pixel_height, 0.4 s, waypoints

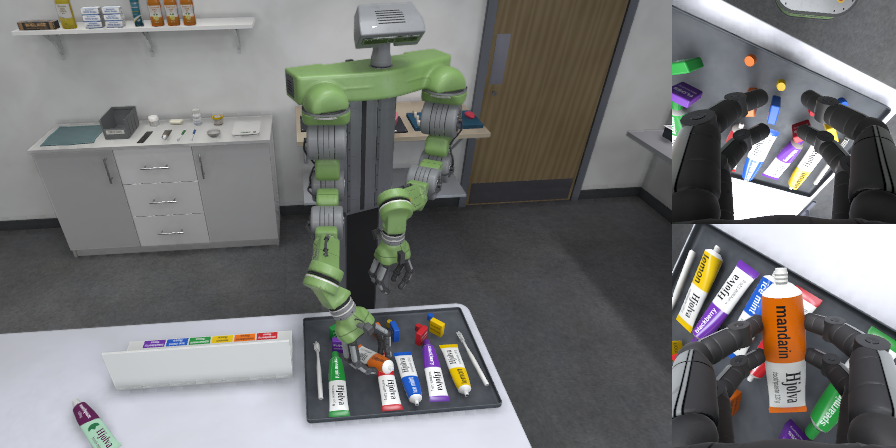R 85 896 768, 49 84 -22, -73 26 -63, 31, tips 18 -23 146, 18 24 146, -18 27 146, -18 -25 146. L 139 854 999, 0 100 0, 89 0 46, 29, tips 19 22 146, 18 -22 146, -18 -22 146, -18 21 146. Base. Camera 1005, -1 55 84, 100 1 0

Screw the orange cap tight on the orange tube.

R386346149457462467485t500511497i500484495m500481495r500518494 L372303091500500500499t500500500i500500499m500499500r500500500 B500500500
